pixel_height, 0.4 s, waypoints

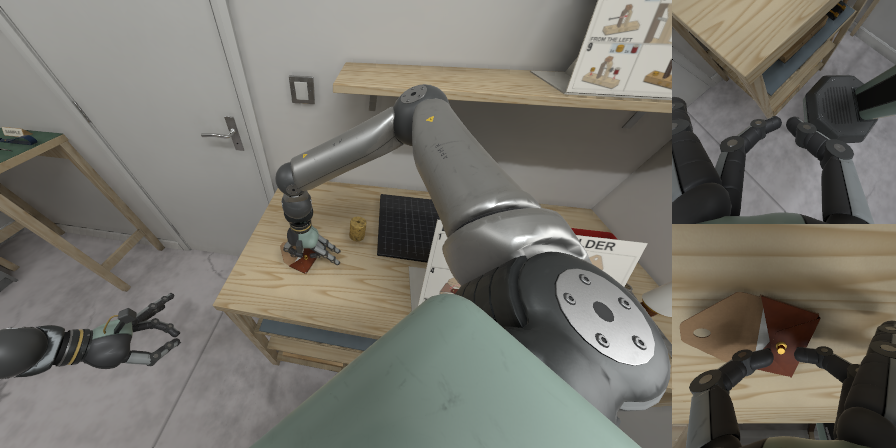R -95 612 421, 1 100 -1, 100 -1 -7, 21, tips 0 -20 129, 23 101 131, 0 19 131, -23 102 129. L -394 584 165, 55 77 31, 48 1 -88, 5, tips 0 12 145, 23 -102 129, 0 -10 146, -23 -103 129. Base. Head -35 47. Camera 631, 0 73 68, 100 0 0

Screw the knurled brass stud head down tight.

R306255019500398501501t500500500i500502498m500500500r500500500 L171337048500500500501t500500500i500499500m500500500r500500500 B500500500
